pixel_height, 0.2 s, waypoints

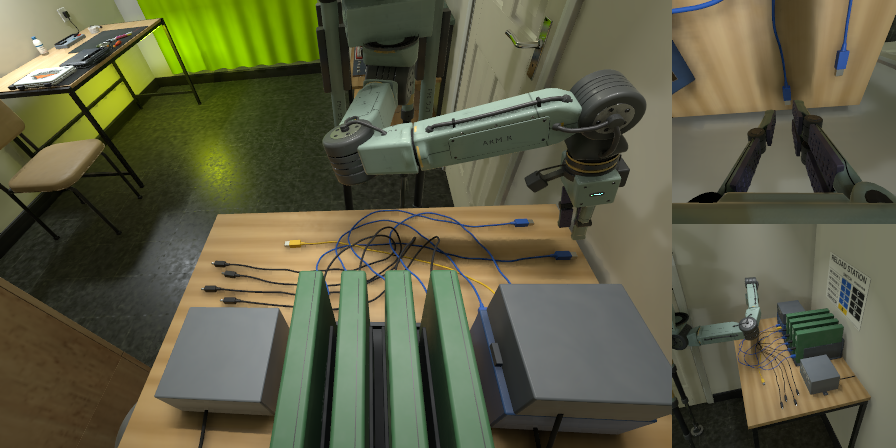R 389 484 389, 25 97 -4, 16 0 99, 21. Camera 592, -8 74 67, 99 11 0

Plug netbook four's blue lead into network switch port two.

R576223107500495500499
